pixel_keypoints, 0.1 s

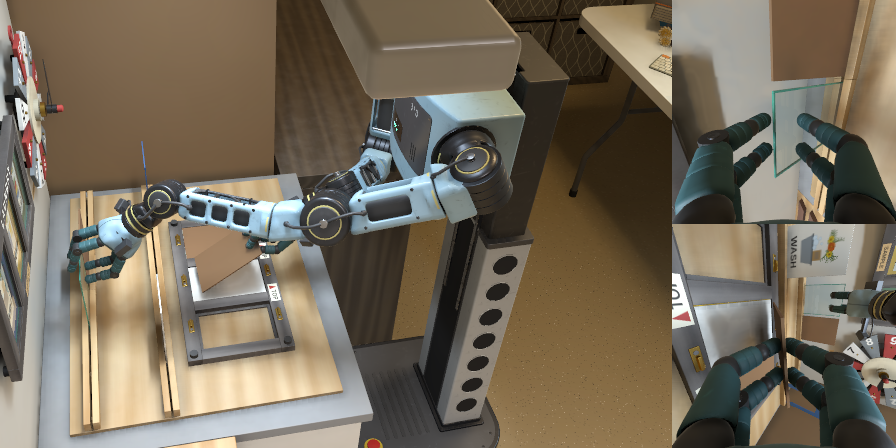R -175 34 1644, -88 45 11, -40 -61 -69, 0, tips 19 -9 129, 19 6 129, -19 8 129, -19 -7 130. L -486 79 1522, -78 57 25, 57 51 64, 26, tips 19 21 131, 19 -21 131, -19 -21 131, -19 21 131. Base. Camera 1233, 6 -76 -65

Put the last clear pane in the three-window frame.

R465492505417535506412527505t500505498i500493497m500492497r500509496 L292508501255568499240554503t500495500i500505500m500504500r500495500 B500500500
